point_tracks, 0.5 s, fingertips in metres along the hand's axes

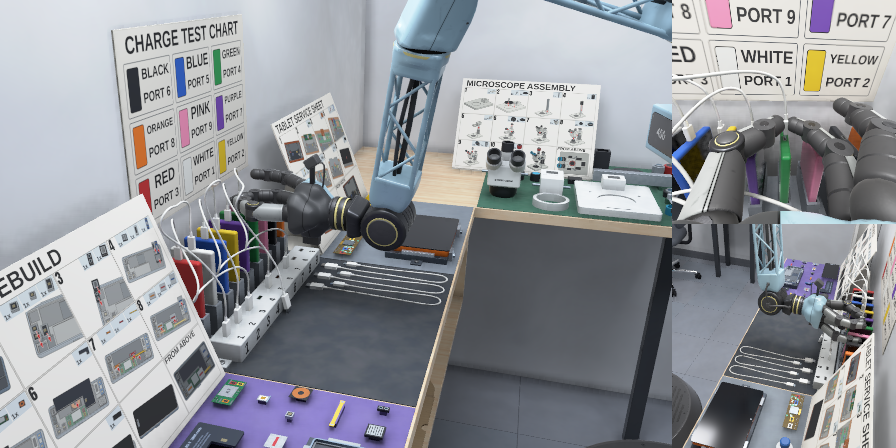R -171 -44 1198, -94 -14 30, 33 -31 89, 0, tips 0 -10 174, 30 73 178, 0 13 176, -30 72 179. Base. Camera 574, 1 -93 -36
0: (303.0, 207.6, 1.162)
1: (240.4, 200.7, 1.189)
2: (245.4, 197.7, 1.207)
3 thumb: (0.000, -0.010, 0.174)
4 index: (0.030, 0.073, 0.178)
5 middle: (0.000, 0.013, 0.176)
6 ring: (-0.030, 0.072, 0.179)
base: (0.000, 0.000, 0.000)

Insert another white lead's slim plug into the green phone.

0: (303.1, 209.0, 1.164)
1: (240.2, 202.4, 1.189)
2: (244.9, 199.3, 1.207)
3 thumb: (0.000, 0.010, 0.163)
5 middle: (0.000, -0.019, 0.158)
